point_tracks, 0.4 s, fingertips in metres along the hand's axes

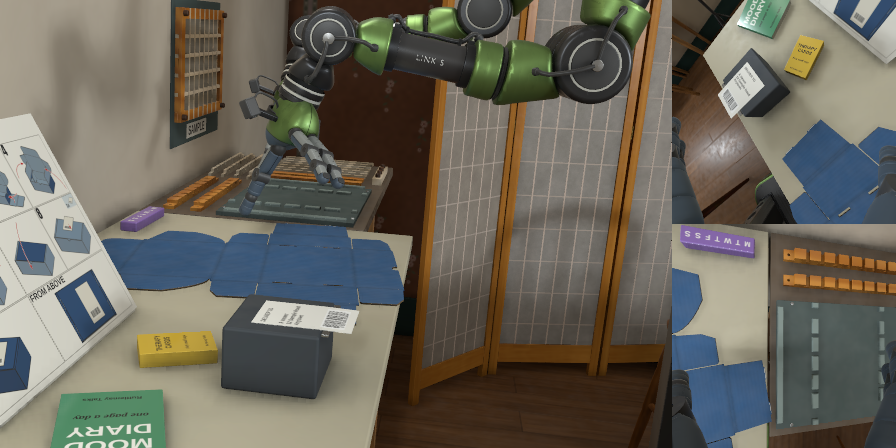R -134 -151 1654, -36 83 42, 6 -43 90, 126, tips 0 -103 127, 12 102 129, -12 102 129. L -69 -27 1084, -8 96 -27, -60 17 78, 126, tips 0 103 127, 12 -103 129, -12 -103 129. Base. Camera 1209, 6 -97 -24
0: (288.8, 95.6, 1.604)
1: (264.2, 161.7, 1.588)
2: (273.8, 136.8, 1.720)
3 thumb: (0.000, -0.103, 0.127)
4 index: (0.012, 0.102, 0.129)
5 middle: (-0.012, 0.102, 0.129)
10: (291.7, 119.8, 1.116)
11: (254.1, 212.8, 1.141)
12: (314.7, 192.2, 1.026)
13 thumb: (0.000, 0.103, 0.127)
14 index: (0.012, -0.103, 0.129)
15 middle: (-0.012, -0.103, 0.129)
base: (0.000, 0.000, 0.000)

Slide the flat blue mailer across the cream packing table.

0: (287.7, 118.7, 1.615)
1: (263.2, 184.5, 1.599)
2: (272.8, 158.1, 1.731)
4 index: (0.012, 0.102, 0.128)
5 middle: (-0.012, 0.102, 0.128)
10: (290.7, 152.6, 1.127)
11: (253.3, 244.0, 1.152)
12: (313.2, 227.2, 1.037)
14 index: (0.012, -0.102, 0.129)
15 middle: (-0.012, -0.102, 0.129)
